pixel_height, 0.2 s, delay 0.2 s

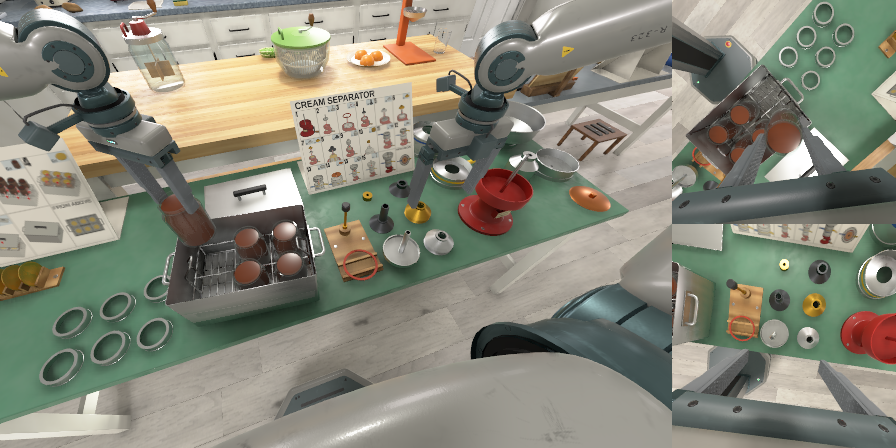R 228 393 387, 0 100 0, 95 0 32, 128. L -320 372 345, 0 100 0, -94 0 33, 66. Base. Camera 653, 0 79 61, 100 0 0

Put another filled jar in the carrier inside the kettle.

R441193260 L191223205500500500490 B500500500
